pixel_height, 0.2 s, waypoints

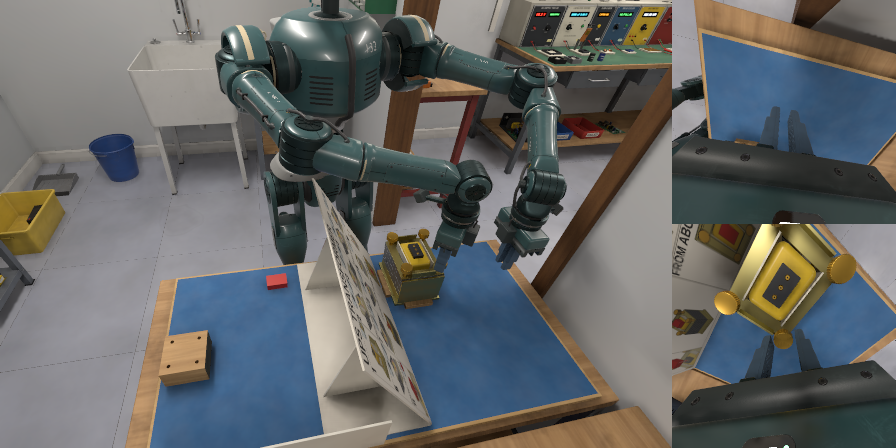R 255 558 521, 0 100 0, 49 0 87, 31. L 414 589 553, 0 100 0, 20 0 -98, 13. Base. Camera 693, 3 66 75, 100 -4 0

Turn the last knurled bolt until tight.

R442259135500479500482
